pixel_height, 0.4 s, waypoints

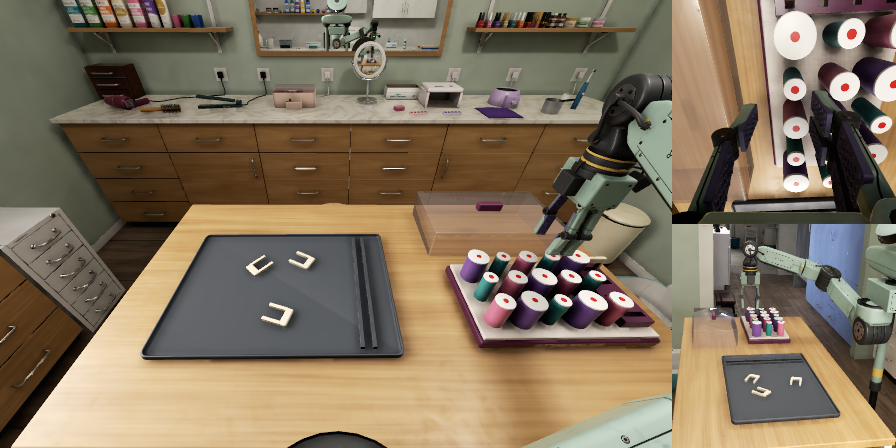R 424 343 387, -3 100 -1, -4 -1 -100, 50. Base. Camera 473, 0 63 78, 100 0 0

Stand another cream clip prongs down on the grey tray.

R472234122498517516500 B500500500
